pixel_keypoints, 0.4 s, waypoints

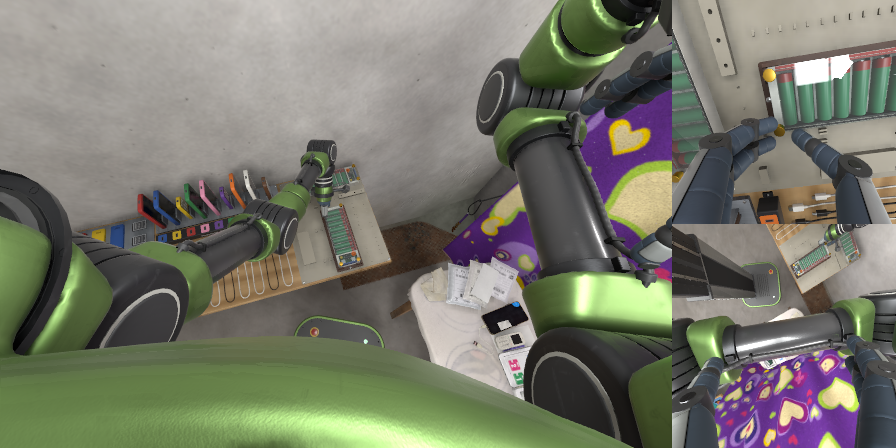R 243 -48 231, 0 41 91, 17 -90 40, 126, tips 0 -75 146, 12 74 147, -12 74 147. L -40 -59 1013, 0 41 91, 3 91 -41, 15, tips 0 17 146, 12 -15 147, -12 -15 147. Base. Head 10 66. Camera 1814, 0 -41 -91

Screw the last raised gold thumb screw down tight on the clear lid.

R928169498817537499771317499i500500500m500500500 L487449500494478503483470498t500500500i500500500m500500500 B500500500 E500500
